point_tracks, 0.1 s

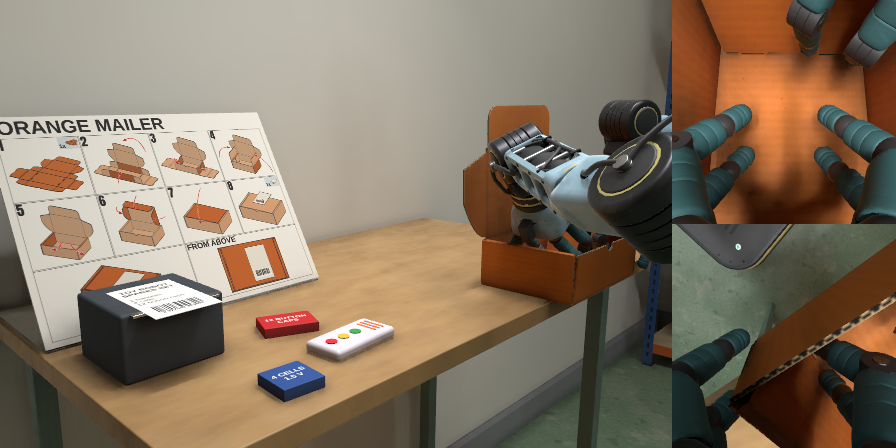R 460 55 990, 1 98 20, -99 3 -12, 36, tips 18 -32 132, 19 20 131, -19 36 132, -19 -21 131. L 347 61 963, 42 72 55, 70 13 -70, 47, tips 19 32 131, 19 -31 130, -19 -32 131, -19 33 131. Base. Camera 1057, -1 -98 -19
0: (622.7, 183.9, 0.967)
1: (632.4, 256.2, 0.994)
2: (600.2, 257.6, 0.987)
3: (0.018, -0.032, 0.132)
4: (0.019, 0.020, 0.131)
5: (-0.019, 0.036, 0.132)
6: (-0.019, -0.021, 0.131)
10: (535.7, 205.8, 0.897)
11: (574.2, 265.4, 0.939)
12: (533.9, 257.9, 0.986)
13: (0.019, 0.032, 0.131)
14: (0.019, -0.031, 0.130)
15: (-0.019, -0.032, 0.131)
16: (-0.019, 0.033, 0.131)
base: (0.000, 0.000, 0.000)

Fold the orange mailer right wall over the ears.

0: (623.8, 185.0, 0.968)
1: (632.6, 257.2, 0.995)
2: (603.0, 258.6, 0.988)
4: (0.019, 0.015, 0.131)
5: (-0.019, 0.035, 0.131)
6: (-0.019, -0.015, 0.131)
10: (536.0, 210.9, 0.897)
11: (574.5, 270.4, 0.939)
12: (534.1, 262.5, 0.987)
14: (0.019, -0.031, 0.131)
15: (-0.019, -0.029, 0.132)
16: (-0.019, 0.032, 0.133)
